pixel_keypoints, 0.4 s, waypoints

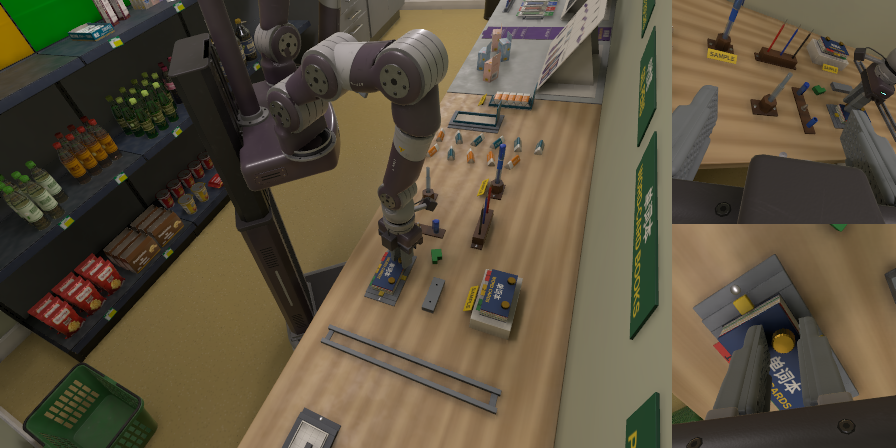R 162 84 969, 16 68 71, 66 47 -59, 24. L 118 -390 1138, 63 67 -39, -72 32 -61, 94. Base. Camera 813, -17 -69 -71

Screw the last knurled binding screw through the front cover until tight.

R562500501556552487573546514 L513267500526302500552295500 B500500500
